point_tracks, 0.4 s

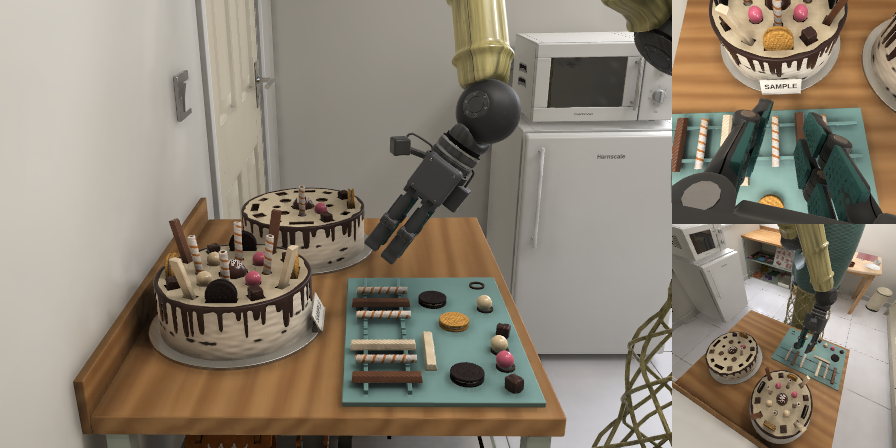R 78 25 1005, -56 77 31, 30 -16 94, 35. Base. Camera 512, -2 -94 -35
0: (437.9, 175.1, 0.968)
1: (383.7, 243.5, 0.979)
2: (392.3, 236.6, 1.031)
base: (0.000, 0.000, 0.000)

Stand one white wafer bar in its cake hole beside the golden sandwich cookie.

0: (486.6, 229.9, 0.901)
1: (416.9, 292.8, 0.907)
2: (415.5, 277.0, 0.959)
